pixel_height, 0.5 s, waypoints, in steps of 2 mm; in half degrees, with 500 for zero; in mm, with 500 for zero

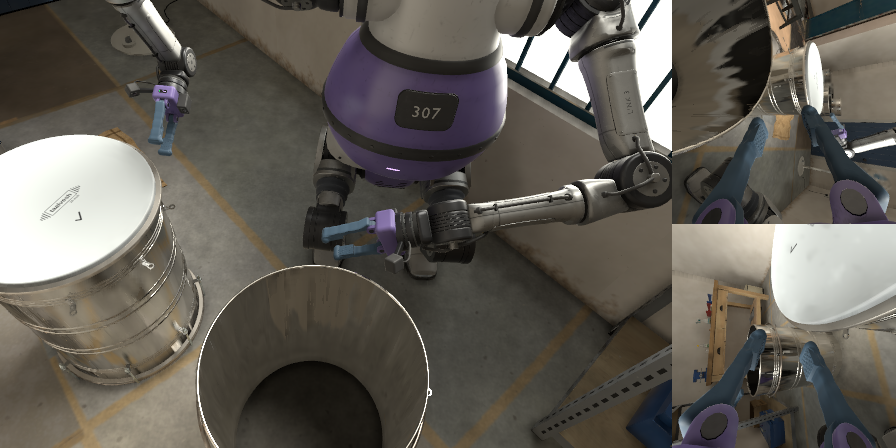R -350 680 732, -6 39 -92, 2 92 39, 44. L 41 662 463, -91 41 4, -41 -91 2, 44. Camera 1305, 5 79 61, 100 -6 0

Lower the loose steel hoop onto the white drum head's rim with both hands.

R201178309490492500489 L392277319500491508489
